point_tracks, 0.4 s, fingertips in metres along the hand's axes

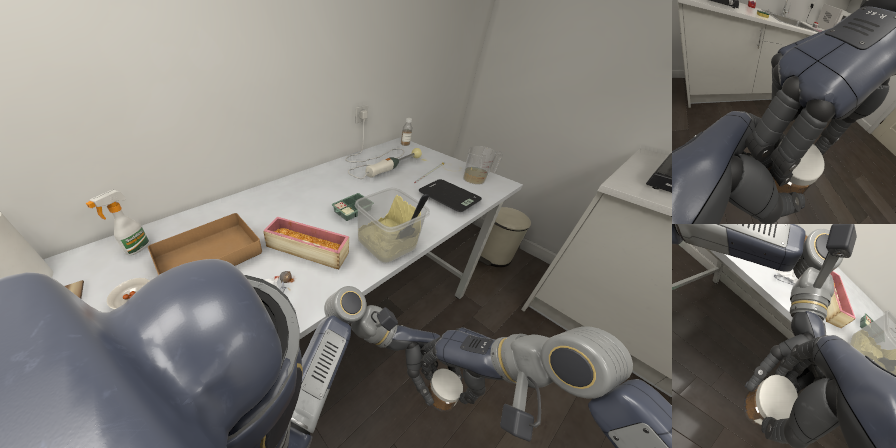R 196 282 511, -2 81 59, -71 -43 56, 47, tips 15 12 124, 23 73 125, 7 74 126, -10 43 56, -22 42 51. L 200 308 537, 38 90 -20, -89 29 -36, 44, tips 14 -13 125, 23 -73 126, 4 -72 126, -10 -43 56, -22 -41 51. Camera 676, 0 -79 -61
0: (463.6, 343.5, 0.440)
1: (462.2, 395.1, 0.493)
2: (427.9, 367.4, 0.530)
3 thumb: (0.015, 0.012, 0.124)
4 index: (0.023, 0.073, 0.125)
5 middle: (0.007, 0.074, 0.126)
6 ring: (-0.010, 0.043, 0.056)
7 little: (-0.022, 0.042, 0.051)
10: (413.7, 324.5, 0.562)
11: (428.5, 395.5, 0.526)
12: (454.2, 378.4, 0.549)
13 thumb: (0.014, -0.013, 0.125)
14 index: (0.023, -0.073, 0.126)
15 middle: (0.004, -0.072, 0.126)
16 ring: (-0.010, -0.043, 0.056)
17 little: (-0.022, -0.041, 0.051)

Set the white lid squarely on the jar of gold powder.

0: (463.8, 342.6, 0.443)
1: (449.5, 395.6, 0.493)
2: (440.4, 365.9, 0.534)
3 thumb: (0.018, 0.031, 0.121)
4 index: (0.022, 0.064, 0.123)
5 middle: (0.006, 0.064, 0.122)
6 ring: (-0.011, 0.042, 0.056)
7 little: (-0.021, 0.041, 0.051)
10: (413.3, 324.3, 0.561)
11: (431.3, 393.1, 0.529)
12: (450.8, 379.7, 0.547)
13 thumb: (0.021, -0.064, 0.105)
14 index: (0.021, -0.046, 0.118)
15 middle: (0.005, -0.045, 0.115)
17 little: (-0.021, -0.041, 0.052)
